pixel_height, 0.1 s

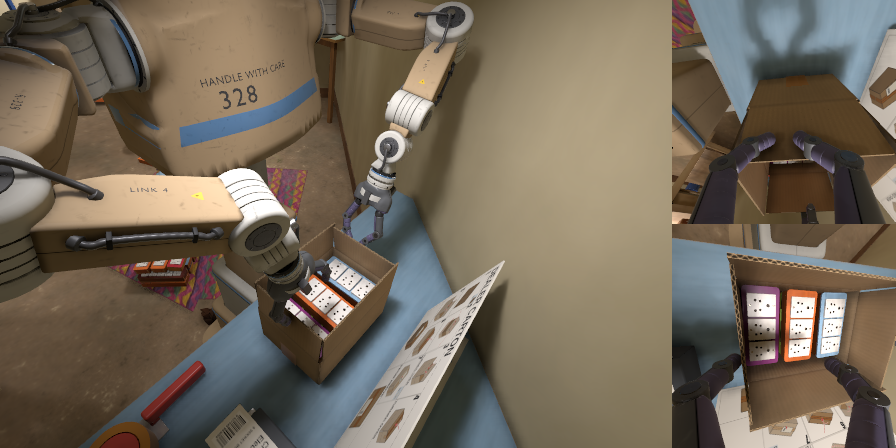R -22 522 321, 20 95 23, 64 -31 71, 95, tips 0 -57 146, 0 55 146. L 86 540 502, -25 93 -27, 74 0 -67, 19, tips 0 18 146, 0 -18 147. Base. Camera 741, 5 70 71, 100 -7 0

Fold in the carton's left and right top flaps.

R307296219500500500498t500503500i500500500 L354238201500500500500t500500500i500500500 B500500500
